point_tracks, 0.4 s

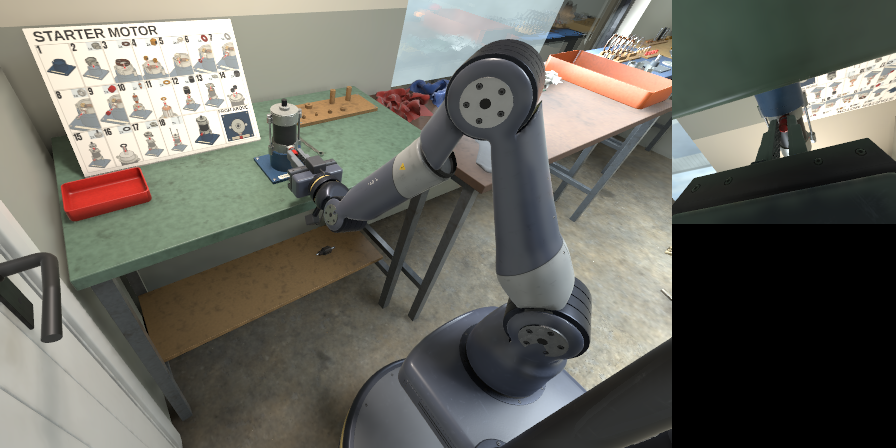R -94 -160 792, -51 -63 59, -86 30 -42, 13. Base. Camera 1353, 9 -72 -69
0: (319.6, 183.3, 0.722)
1: (301.2, 153.0, 0.799)
2: (288.4, 156.0, 0.785)
base: (0.000, 0.000, 0.000)

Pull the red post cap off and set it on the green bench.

0: (320.3, 184.0, 0.719)
1: (300.8, 153.8, 0.796)
2: (289.9, 156.3, 0.784)
